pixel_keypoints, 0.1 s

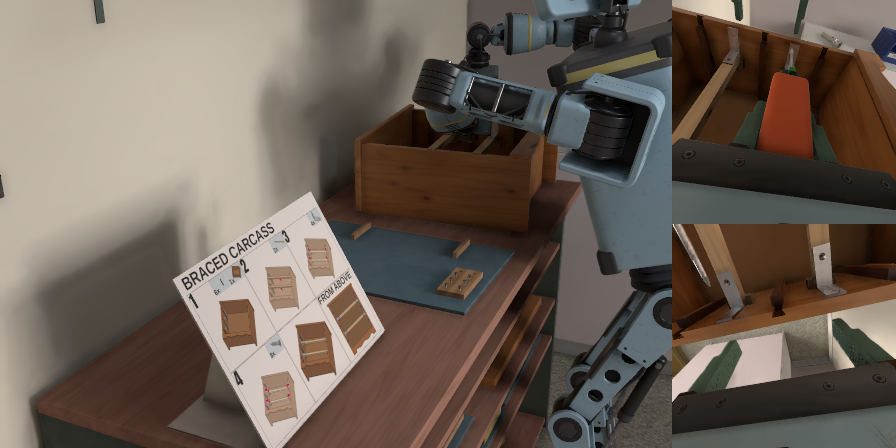R 415 -345 2362, 4 93 35, -91 -11 40, 110. L 377 -250 2150, 36 7 93, 92 14 -37, 42. Base. Camera 750, -2 -93 -36

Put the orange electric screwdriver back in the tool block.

R640258499661321499618319499 L618342478638356480618354479 B500500500
